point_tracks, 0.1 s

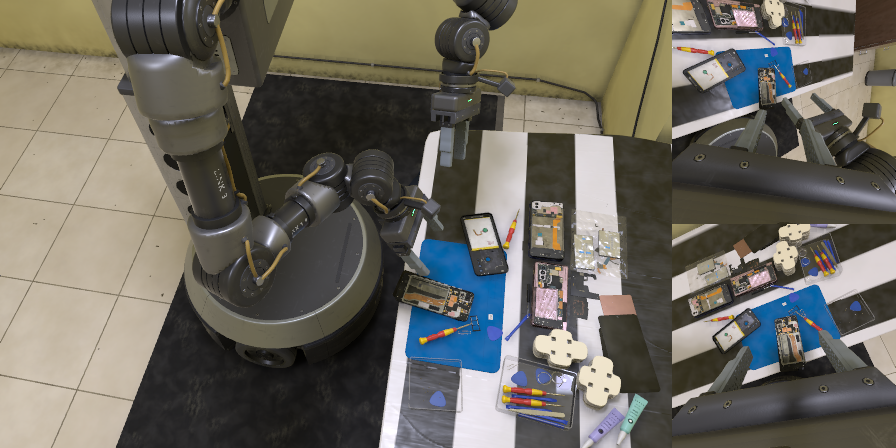R 178 45 1152, 56 60 58, -34 80 -50, 93. L 218 -126 1122, 0 93 38, -57 31 -76, 49. Camera 1203, -7 -55 -83
0: (397.1, 208.1, 1.083)
1: (435.9, 222.8, 1.181)
2: (420.3, 271.2, 1.124)
10: (456.9, 90.1, 1.077)
11: (444.1, 159.5, 1.096)
12: (459.9, 151.1, 1.148)

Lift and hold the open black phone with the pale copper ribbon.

0: (400.2, 208.8, 1.090)
1: (438.4, 224.3, 1.187)
2: (422.0, 272.0, 1.131)
10: (458.1, 90.7, 1.072)
11: (445.6, 160.4, 1.091)
12: (460.3, 151.5, 1.145)
